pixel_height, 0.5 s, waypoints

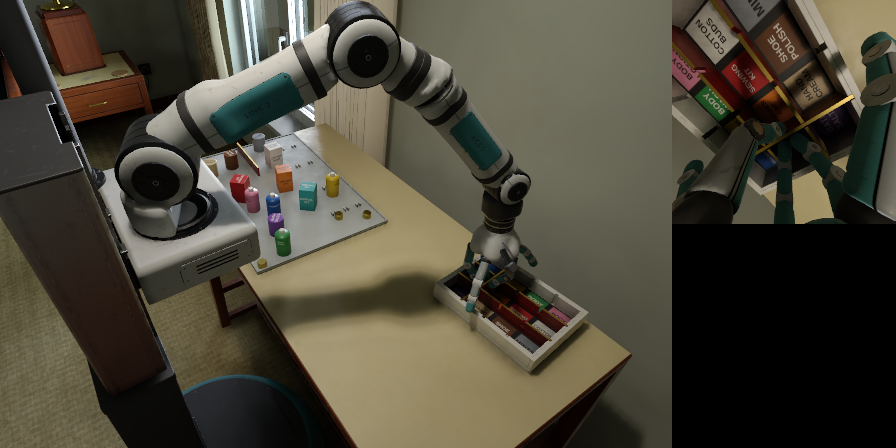R 344 745 695, 6 99 -9, -60 11 79, 13, tips 0 -10 146, 109 -35 131, 9 14 145, -9 14 145, -109 -35 131. Base. Camera 799, 0 64 77, 100 0 0

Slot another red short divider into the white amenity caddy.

R453245097503485502508t500492501i504499498m503502502r498501501l496498498 B500500500
